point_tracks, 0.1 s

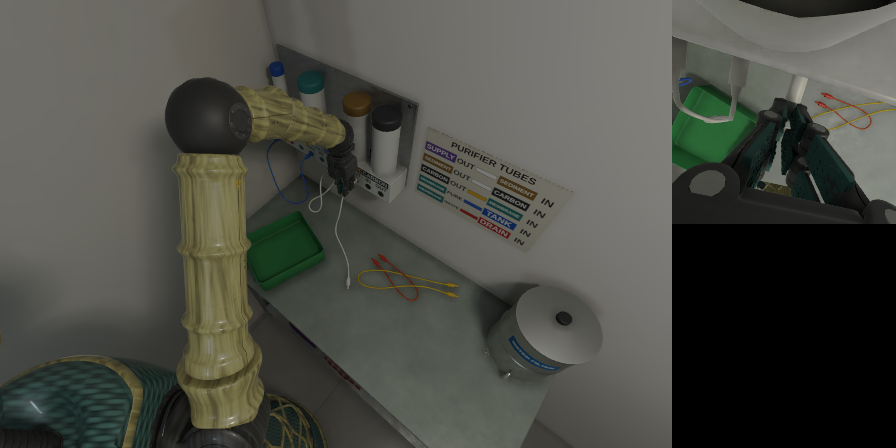R 33 -122 1103, 12 53 84, 75 51 -43, 7. Base. Camera 1174, -7 -56 -82
0: (341.1, 161.7, 1.002)
1: (341.9, 184.5, 1.109)
2: (348.0, 188.3, 1.098)
base: (0.000, 0.000, 0.000)

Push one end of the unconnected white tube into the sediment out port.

0: (344.2, 159.5, 1.009)
1: (346.0, 182.1, 1.116)
2: (350.6, 184.8, 1.107)
base: (0.000, 0.000, -0.001)
